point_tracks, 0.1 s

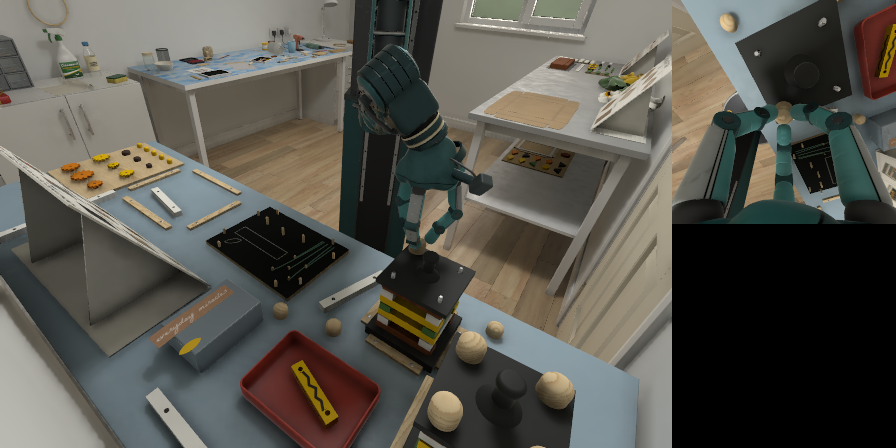R 135 17 559, -2 88 48, -100 -2 0, 18, tips 0 -17 153, 15 9 153, -15 9 153. Base. Camera 501, 3 -81 -58
0: (429.4, 162.3, 0.502)
1: (430.2, 234.0, 0.560)
2: (406.9, 233.7, 0.559)
3: (0.000, -0.017, 0.153)
4: (0.015, 0.009, 0.153)
5: (-0.015, 0.009, 0.153)
base: (0.000, 0.000, 0.000)

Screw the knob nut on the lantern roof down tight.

0: (428.5, 166.8, 0.506)
1: (428.9, 238.5, 0.561)
2: (406.8, 236.0, 0.567)
3: (0.000, -0.016, 0.152)
4: (0.014, 0.008, 0.153)
5: (-0.014, 0.008, 0.153)
